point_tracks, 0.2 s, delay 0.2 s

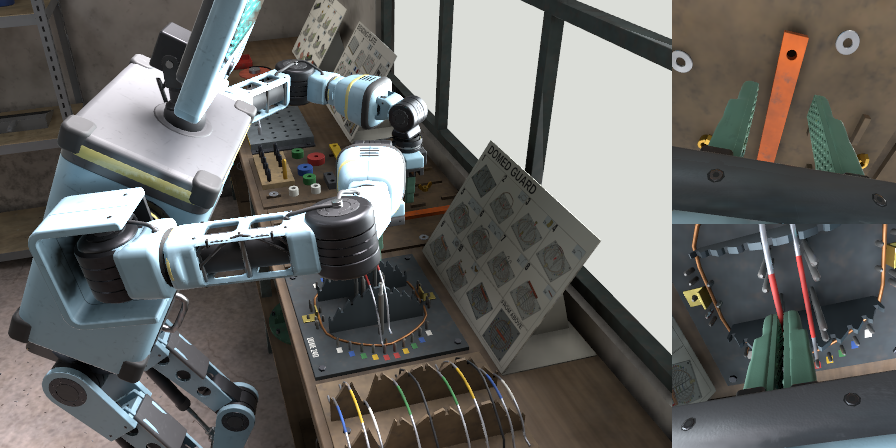R 74 61 1310, 4 85 52, -97 16 -18, 3. L 172 -76 1641, 3 85 52, -23 -50 84, 40. Base. Camera 868, -4 -85 -52
0: (372.1, 200.8, 1.247)
1: (378.4, 252.9, 1.312)
2: (367.3, 254.8, 1.308)
10: (406.1, 147.6, 1.579)
11: (401.3, 186.6, 1.666)
12: (409.0, 197.8, 1.616)
base: (0.000, 0.000, 0.000)

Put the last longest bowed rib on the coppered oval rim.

0: (372.3, 204.7, 1.252)
1: (377.9, 256.7, 1.316)
2: (368.1, 258.4, 1.312)
10: (406.0, 147.5, 1.579)
11: (401.2, 186.5, 1.666)
12: (408.9, 197.7, 1.616)
